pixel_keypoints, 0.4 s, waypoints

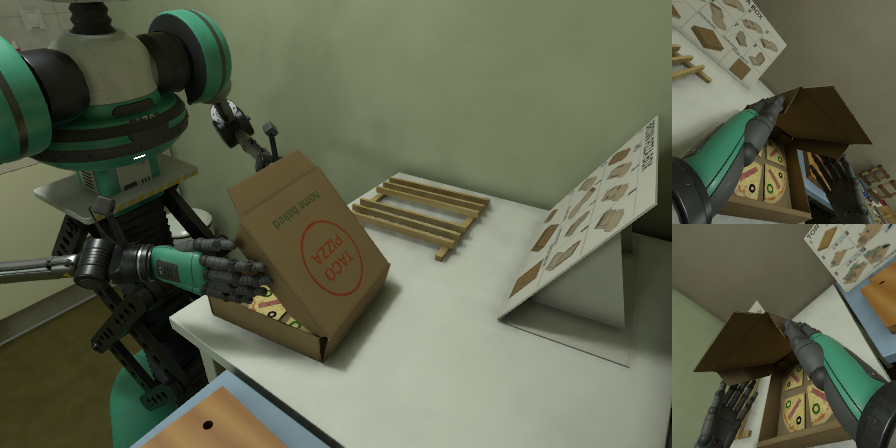R -159 32 704, 74 -29 60, 67 38 -64, 29, tips 55 104 74, 26 143 98, 5 152 103, -17 145 98, -40 123 85. L -96 -26 801, -25 56 -79, -97 -11 22, 29, tips 55 -104 74, 27 -143 97, 5 -153 103, -17 -145 97, -40 -123 85. Base. Camera 1317, -4 -86 -50

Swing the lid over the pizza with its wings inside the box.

R321582529380537537394553549i499498502m498494506r500500500 L458442531424488544444495545t500500500i500501502m499505506r500501501l500500500
